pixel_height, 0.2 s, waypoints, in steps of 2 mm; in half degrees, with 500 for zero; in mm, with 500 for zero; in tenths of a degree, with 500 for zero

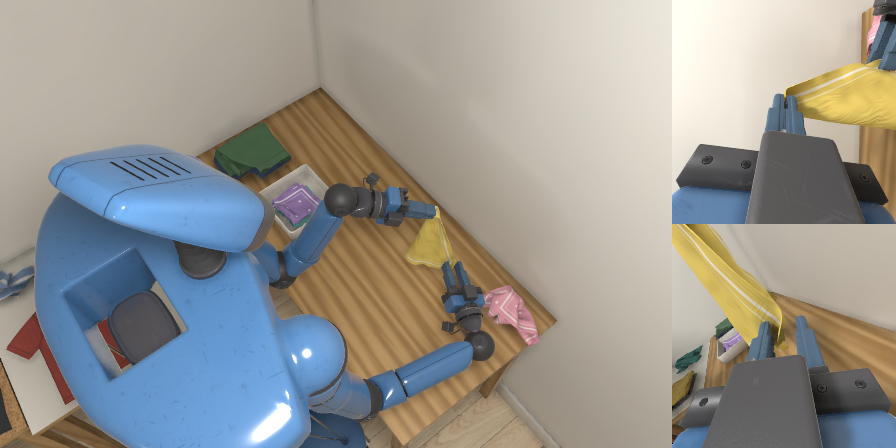R 246 1366 692, -18 3 98, 93 33 16, 28. L 168 1148 733, 94 34 5, -34 94 -1, 2. Base. Camera 2378, -4 85 52, 100 5 0

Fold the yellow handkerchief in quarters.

R451267506 L428210615500500500503 B500500500
